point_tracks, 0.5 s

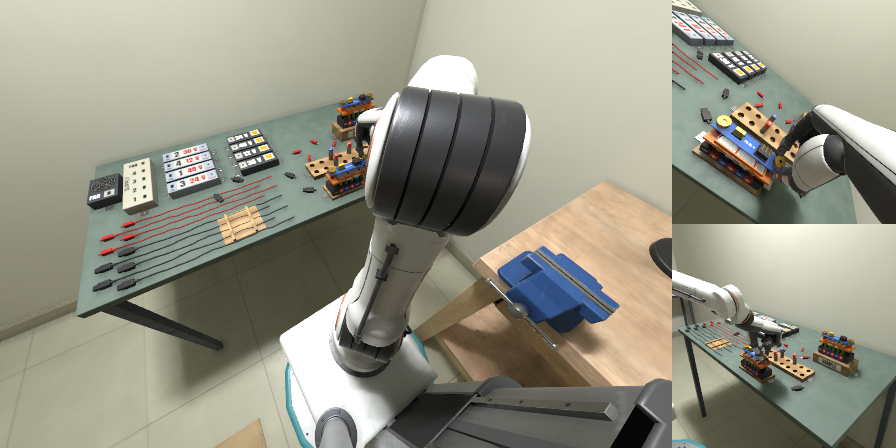R 104 -235 762, -3 54 84, -54 -72 44, 4, tips 13 49 177, 29 85 179, 9 63 99, -14 58 89, -30 58 80. Base. Camera 589, 0 -60 -80
0: (371.9, 121.3, 0.662)
1: (367.9, 156.0, 0.757)
2: (363.6, 151.9, 0.768)
3: (0.013, 0.049, 0.177)
4: (0.029, 0.085, 0.179)
5: (0.009, 0.063, 0.099)
6: (-0.014, 0.058, 0.089)
7: (-0.030, 0.058, 0.080)
base: (0.000, 0.000, 0.000)

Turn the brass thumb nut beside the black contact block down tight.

0: (371.7, 121.5, 0.661)
1: (368.3, 156.8, 0.755)
2: (362.8, 151.5, 0.769)
3: (0.022, 0.043, 0.177)
4: (0.022, 0.090, 0.178)
7: (-0.030, 0.058, 0.079)
